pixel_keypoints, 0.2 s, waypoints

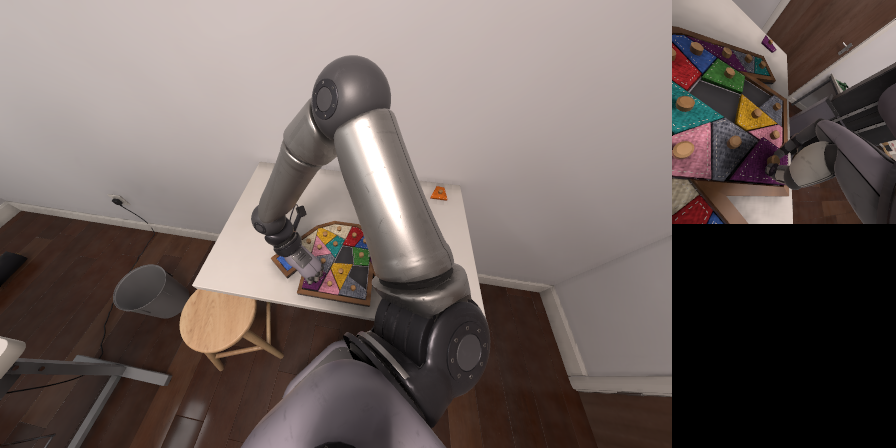R -59 132 586, 0 57 82, 76 54 -37, 4, tips 13 27 104, 13 49 106, 6 37 56, -8 35 50. Base. Head -40 55. Camera 602, 0 -57 -82

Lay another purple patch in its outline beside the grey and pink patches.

R472543510474571506479577511t500507498i501493498m500500500r500500500 B500500500 E501500
